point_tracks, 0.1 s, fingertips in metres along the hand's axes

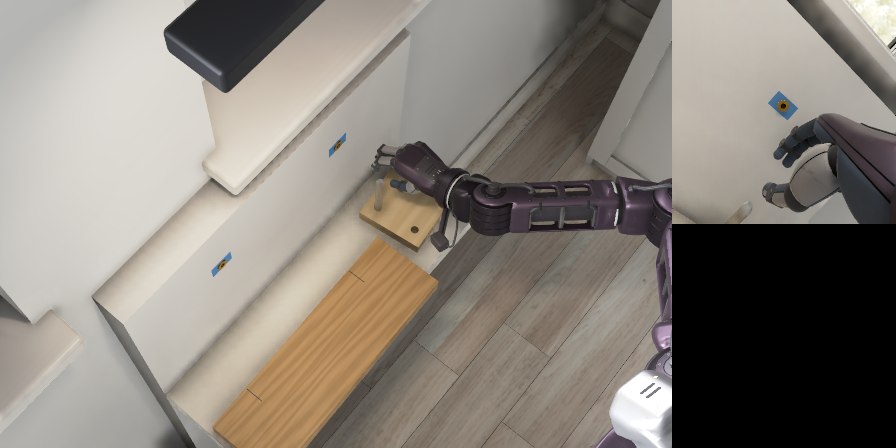R 82 -79 1555, -43 3 90, -62 -74 -27, 25, tips 13 20 104, 20 58 105, 5 58 105, -8 34 56, -18 33 50. Base. Camera 1569, 0 -42 -91
0: (426.0, 166.5, 1.446)
1: (395.7, 183.8, 1.561)
2: (378.2, 162.2, 1.549)
3 thumb: (0.013, 0.020, 0.104)
4 index: (0.020, 0.058, 0.105)
5 middle: (0.005, 0.058, 0.105)
6 ring: (-0.008, 0.034, 0.056)
7 little: (-0.018, 0.033, 0.050)
base: (0.000, 0.000, 0.000)

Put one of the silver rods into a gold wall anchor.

0: (413.5, 156.5, 1.461)
1: (395.4, 183.4, 1.576)
2: (375.6, 163.0, 1.572)
4 index: (0.020, 0.059, 0.105)
5 middle: (0.005, 0.059, 0.105)
6 ring: (-0.009, 0.034, 0.055)
